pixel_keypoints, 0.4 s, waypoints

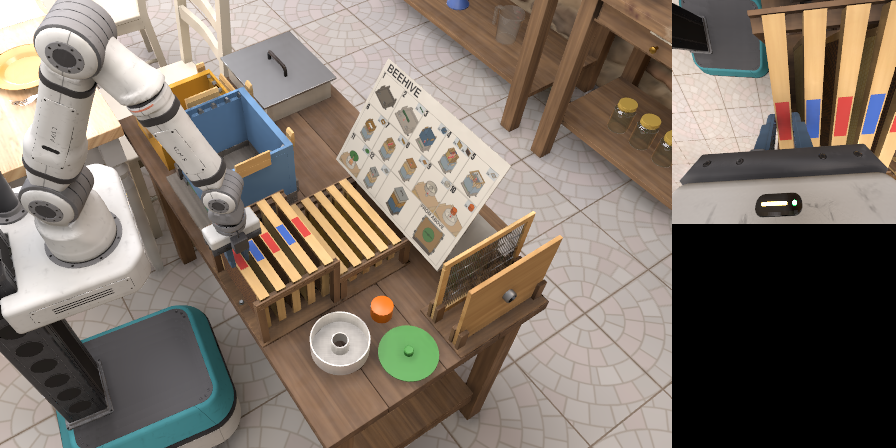R -214 74 1351, 1 61 79, 84 -44 33, 22. Base. Camera 1288, 0 -61 -79

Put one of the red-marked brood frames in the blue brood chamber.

R383427403386493411398483409 B500500500
